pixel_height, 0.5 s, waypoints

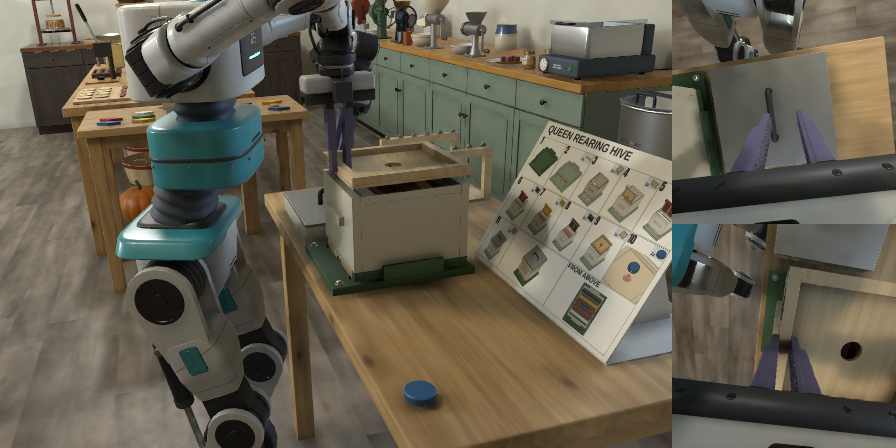R -4 315 1156, 0 100 0, 96 0 27, 15. L -9 381 1464, -25 97 -7, -27 0 96, 38. Base. Camera 529, -1 35 94, 100 4 0

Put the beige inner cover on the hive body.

R340172197500500500513 L337156148 B500500500
